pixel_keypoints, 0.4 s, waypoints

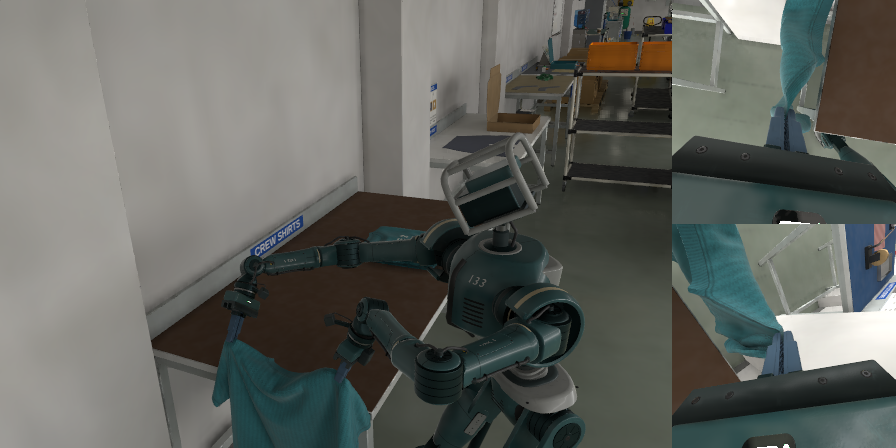R -289 316 1579, -23 93 -30, -47 -38 -80, 3. L 12 376 1412, -35 83 43, 50 -22 84, 3. Base. Camera 1829, -5 -93 -37

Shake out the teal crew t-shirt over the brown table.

R405635517394698518392696522 L518693540507745534501753530 B500500500
